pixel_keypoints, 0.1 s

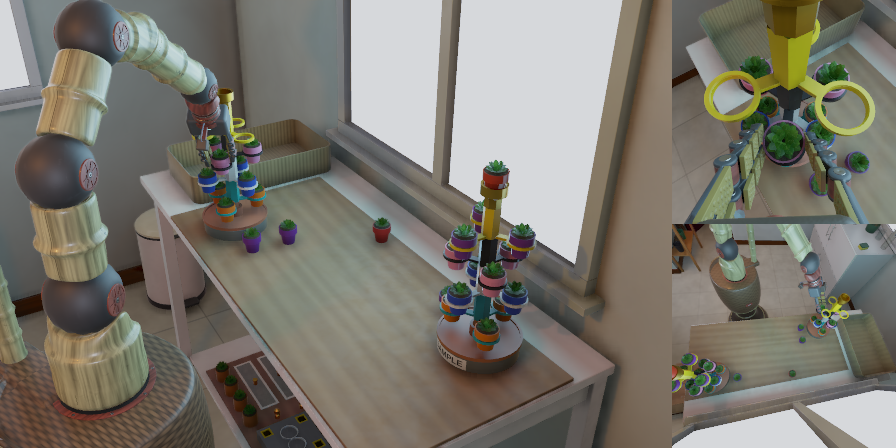R -290 -171 1777, 2 45 89, 100 0 -3, 47. Base. Camera 992, -2 -87 -50

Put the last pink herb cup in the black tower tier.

R376353505368398502400398502 B500500500
